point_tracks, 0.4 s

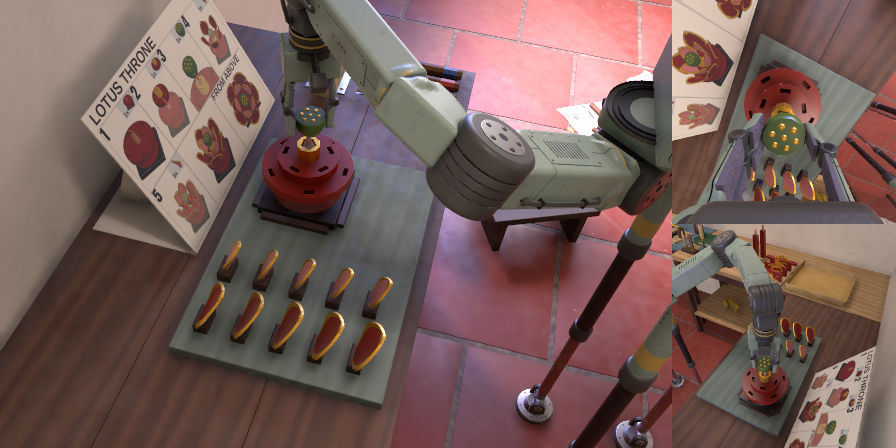R -42 -170 1145, -4 65 76, 99 -11 14, 49. Base. Camera 971, 5 -64 -76
0: (309.7, 54.8, 1.054)
1: (287.7, 118.5, 1.141)
2: (330.2, 114.8, 1.150)
base: (0.000, 0.000, 0.000)

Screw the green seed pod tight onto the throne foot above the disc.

0: (309.3, 54.5, 1.054)
1: (289.8, 117.9, 1.141)
2: (326.7, 114.2, 1.150)
